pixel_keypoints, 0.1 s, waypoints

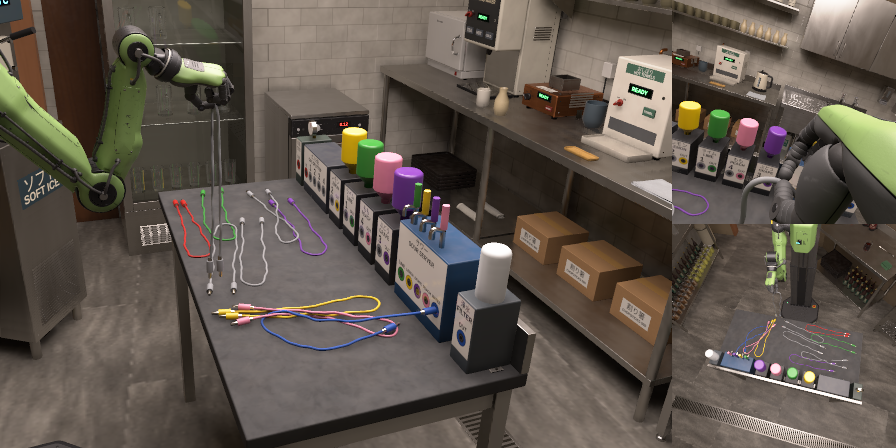R -248 -244 1378, 17 66 73, 95 -32 6, 0, tips 18 36 107, 19 52 109, 7 44 65, -10 42 57. Base. Camera 845, 4 -90 -42

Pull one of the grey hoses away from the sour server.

R364253501375329500387324500t500505497i501496496m500500501r500500501 B499500500
